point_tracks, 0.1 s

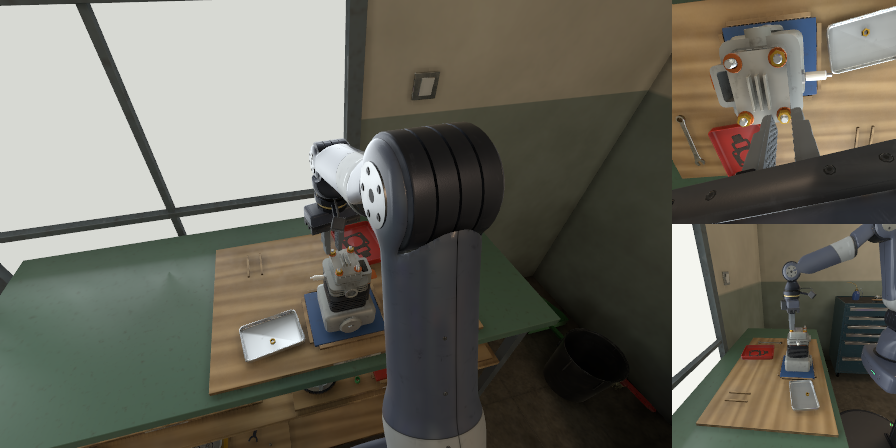R -7 51 728, 1 76 65, -91 28 -32, 18. Base. Camera 758, 0 -76 -65
0: (331.2, 203.5, 0.651)
1: (339.3, 242.9, 0.735)
2: (324.3, 247.9, 0.722)
base: (0.000, 0.000, 0.000)

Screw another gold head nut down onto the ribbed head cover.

0: (331.6, 205.5, 0.655)
1: (336.8, 242.2, 0.744)
2: (327.0, 251.7, 0.721)
